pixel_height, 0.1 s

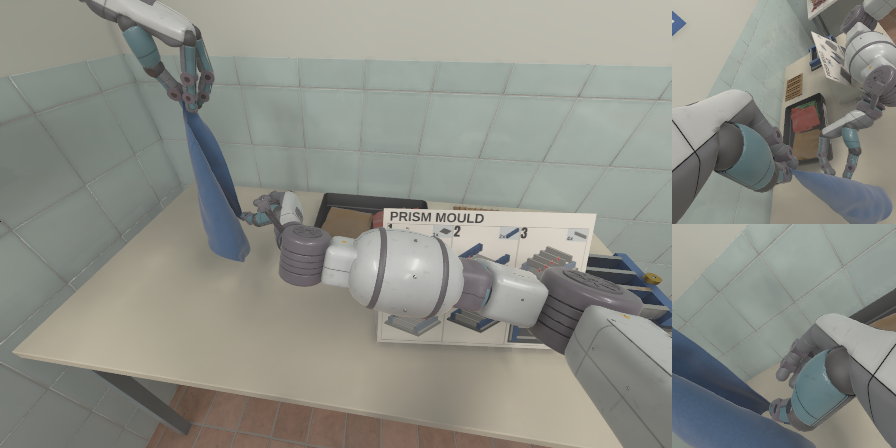R -195 385 508, -84 35 41, 44 0 90, 26, tips 21 34 153, 30 81 154, 6 81 154. L -260 135 504, 2 99 13, -97 5 -24, 0, tips 17 -50 153, 32 -58 154, 6 -64 156. Base. Head 6 40. Camera 587, 0 64 77, 100 0 0

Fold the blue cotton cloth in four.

R251209200500500500499t500500500i500500500m500500501 L189099453500500500501t507471489i496515493m501512494 B500500500
